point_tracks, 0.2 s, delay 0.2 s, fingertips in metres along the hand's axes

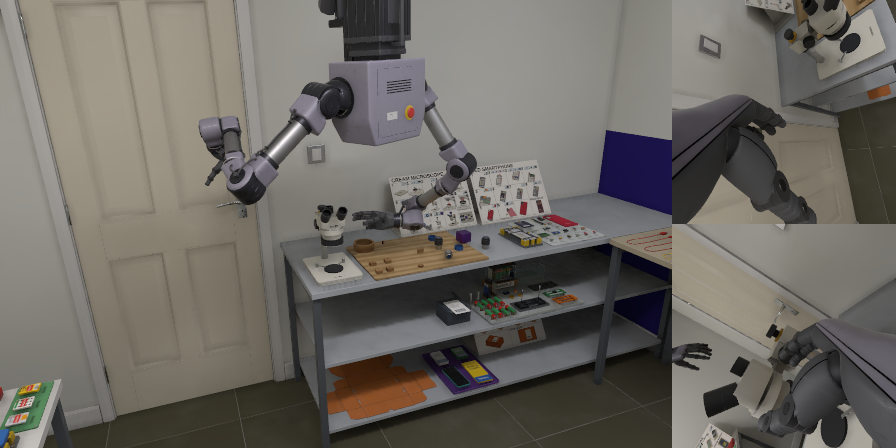R 108 -21 2004, -79 14 -60, -61 -18 77, 73, tips 15 4 125, 25 92 126, 5 92 125, -11 40 66, -27 38 59. L -417 -150 1791, -38 85 37, -62 6 -78, 96, tips 15 12 123, 26 -106 124, 5 -106 125, -16 -106 122, -40 -102 103. Base. Camera 1639, -5 -94 -33
0: (383.0, 214.1, 2.076)
1: (369.0, 220.0, 1.969)
2: (354.1, 216.0, 2.040)
3 thumb: (0.015, 0.004, 0.125)
4 index: (0.025, 0.092, 0.126)
5 middle: (0.005, 0.092, 0.125)
6 ring: (-0.011, 0.040, 0.066)
7 little: (-0.027, 0.038, 0.059)
10: (230.2, 152.0, 1.747)
11: (207.3, 181.8, 1.746)
12: (232.8, 181.8, 1.837)
13 thumb: (0.015, 0.012, 0.123)
14 index: (0.026, -0.106, 0.124)
15 middle: (0.005, -0.106, 0.125)
16 ring: (-0.016, -0.106, 0.122)
17 little: (-0.040, -0.102, 0.103)
base: (0.000, 0.000, 0.000)

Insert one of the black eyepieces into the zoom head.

0: (389.9, 213.2, 2.128)
1: (382.6, 217.0, 2.011)
2: (368.3, 222.6, 2.059)
3 thumb: (0.015, 0.011, 0.125)
4 index: (0.024, 0.085, 0.126)
5 middle: (0.005, 0.081, 0.125)
6 ring: (-0.012, 0.040, 0.066)
10: (230.3, 152.1, 1.747)
11: (207.4, 181.8, 1.746)
12: (232.8, 181.8, 1.837)
14 index: (0.025, -0.106, 0.124)
16 ring: (-0.017, -0.106, 0.122)
17 little: (-0.040, -0.103, 0.103)
